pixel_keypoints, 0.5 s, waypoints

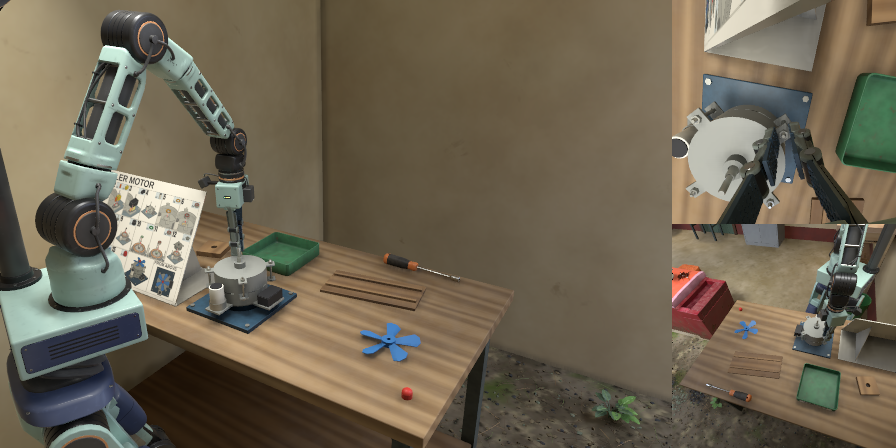R -257 58 1431, 1 92 39, 10 -39 92, 16. Base. Camera 742, 0 -92 -39

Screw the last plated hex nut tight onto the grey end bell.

R398467500406534506396529495 B500499500
